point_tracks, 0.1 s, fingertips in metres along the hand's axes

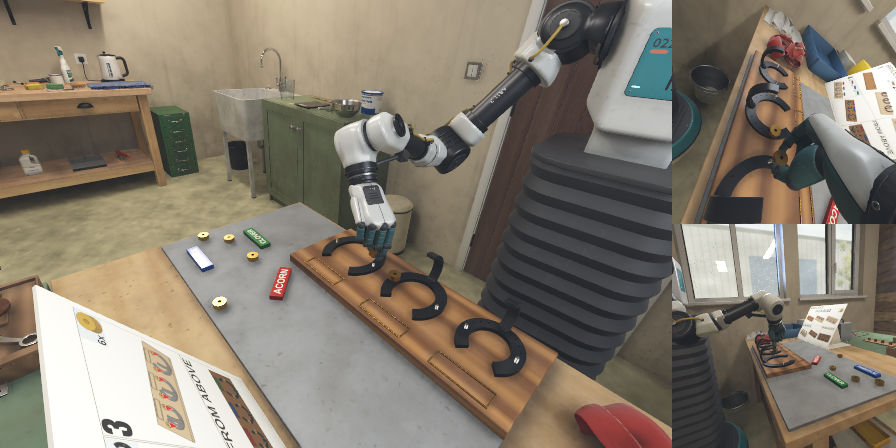R 81 54 657, -5 86 50, 36 48 -80, 9, tips 15 29 124, 16 62 125, 7 45 63, -10 42 56, -22 42 51. Base. Camera 447, 5 -87 -50
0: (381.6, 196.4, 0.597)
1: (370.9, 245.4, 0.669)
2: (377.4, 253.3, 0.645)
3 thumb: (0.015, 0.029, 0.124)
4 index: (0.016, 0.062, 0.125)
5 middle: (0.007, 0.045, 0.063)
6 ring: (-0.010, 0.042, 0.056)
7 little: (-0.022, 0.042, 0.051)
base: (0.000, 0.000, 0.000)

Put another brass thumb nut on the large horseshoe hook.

0: (380.6, 199.8, 0.602)
1: (371.4, 249.3, 0.670)
2: (375.8, 254.6, 0.654)
3 thumb: (0.017, 0.046, 0.119)
4 index: (0.018, 0.045, 0.119)
6 ring: (-0.011, 0.042, 0.056)
7 little: (-0.021, 0.042, 0.051)
